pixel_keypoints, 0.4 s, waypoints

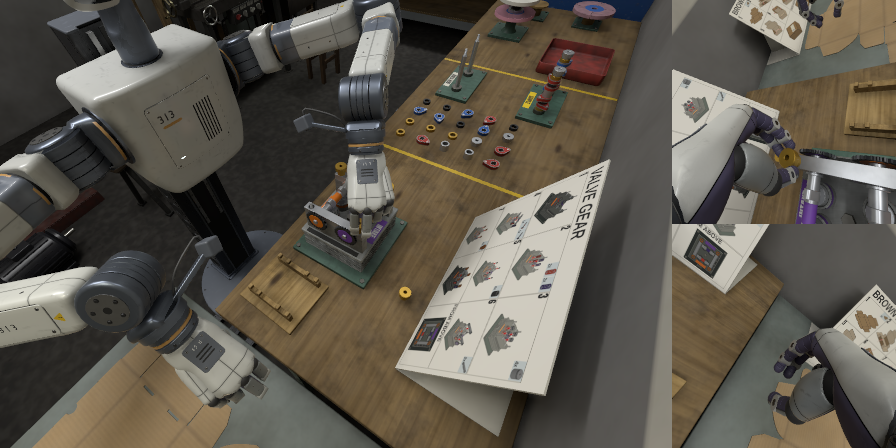R -137 225 492, 6 59 80, 83 43 -37, 24, tips 15 27 124, 23 66 126, 7 67 125, -9 40 66, -21 39 59. L 45 -3 612, 6 59 80, -3 -80 59, 18, tips 14 -30 125, 24 -63 126, 6 -63 125, -10 -43 56, -22 -42 51. Camera 657, -6 -59 -80

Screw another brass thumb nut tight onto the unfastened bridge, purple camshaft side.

R383684500399703502422731498t500500500i500500500m500500500l500500499 L522430499526491489518501511t500491498i499507498m500504498r500500500l500500500
